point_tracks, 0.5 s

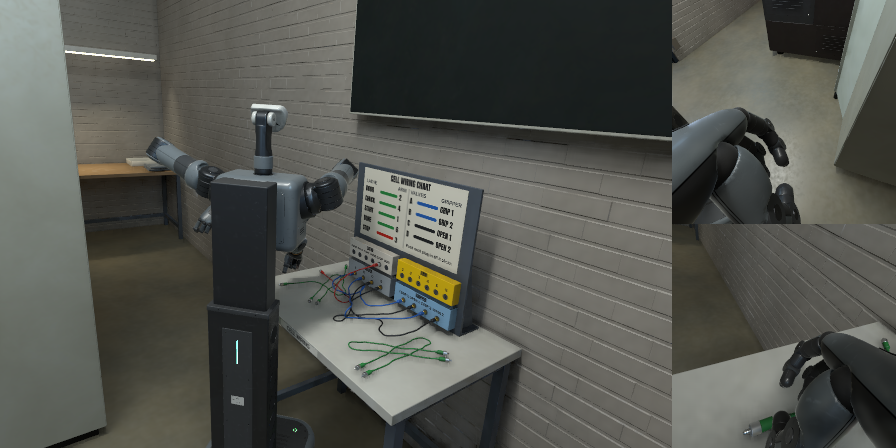R -225 213 1891, -37 89 28, 23 -21 95, 13, tips 17 26 108, 26 67 109, 6 44 75, -13 40 67. L -610 29 1896, -44 72 54, 25 -47 84, 8, tips 17 -29 107, 25 -64 108, 6 -43 74, -13 -40 67. Base. Camera 807, 6 -96 -27
0: (294.3, 247.1, 1.857)
1: (284.0, 271.3, 1.875)
2: (286.6, 269.0, 1.907)
3: (0.017, 0.026, 0.108)
4: (0.026, 0.067, 0.109)
5: (0.006, 0.044, 0.075)
6: (-0.013, 0.040, 0.067)
10: (207.7, 209.8, 1.832)
11: (202.1, 227.9, 1.908)
12: (198.9, 230.8, 1.885)
13: (0.017, -0.029, 0.107)
14: (0.025, -0.064, 0.108)
15: (0.006, -0.043, 0.074)
16: (-0.013, -0.040, 0.067)
base: (0.000, 0.000, 0.000)

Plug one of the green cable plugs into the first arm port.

0: (294.2, 247.1, 1.857)
1: (283.9, 271.4, 1.875)
2: (286.5, 269.0, 1.907)
3: (0.017, 0.025, 0.107)
6: (-0.013, 0.040, 0.066)
10: (207.5, 209.9, 1.832)
11: (201.9, 227.9, 1.908)
12: (198.6, 230.9, 1.884)
14: (0.026, -0.063, 0.108)
15: (0.006, -0.043, 0.075)
base: (0.000, 0.000, 0.118)
